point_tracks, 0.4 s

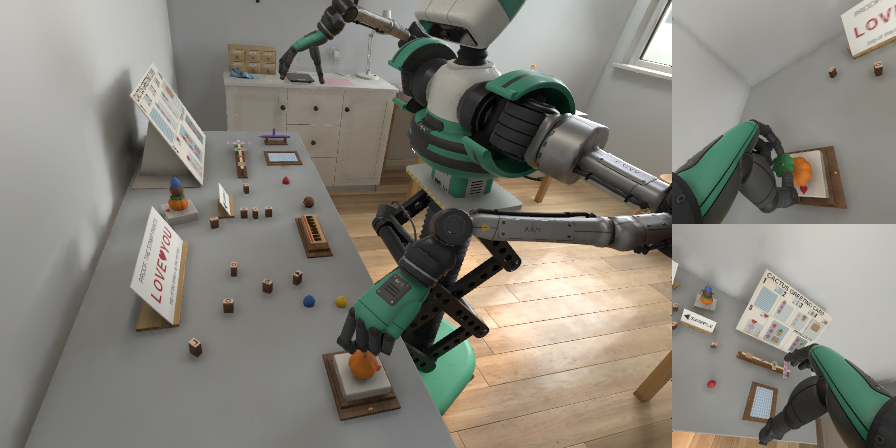R -101 -439 1121, -11 84 54, -99 -9 -7, 96, tips 15 -12 123, 21 106 124, 4 106 125, -13 107 122, -28 104 102. L 46 186 575, -12 83 54, 77 -27 57, 16, tips 16 -24 108, 18 -65 108, 7 -45 63, -10 -43 56, -22 -42 51. Base. Camera 550, 10 -84 -54
0: (304.2, 32.4, 1.057)
1: (320.6, 79.1, 1.125)
2: (282.0, 74.5, 1.117)
3: (0.015, -0.012, 0.123)
4: (0.021, 0.106, 0.124)
5: (0.004, 0.106, 0.125)
6: (-0.013, 0.107, 0.122)
7: (-0.028, 0.104, 0.102)
10: (378.9, 285.8, 0.510)
11: (373.3, 338.5, 0.585)
12: (356.2, 349.1, 0.565)
13: (0.016, -0.024, 0.108)
14: (0.018, -0.065, 0.108)
15: (0.007, -0.045, 0.063)
16: (-0.010, -0.043, 0.056)
17: (-0.022, -0.042, 0.051)
base: (0.000, 0.000, 0.000)

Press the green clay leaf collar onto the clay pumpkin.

0: (304.1, 32.4, 1.057)
1: (320.6, 79.1, 1.125)
2: (282.0, 74.5, 1.117)
10: (378.9, 288.6, 0.509)
11: (370.0, 341.5, 0.582)
12: (359.6, 348.0, 0.570)
13: (0.016, -0.031, 0.103)
14: (0.019, -0.054, 0.103)
15: (0.007, -0.045, 0.064)
17: (-0.021, -0.042, 0.051)
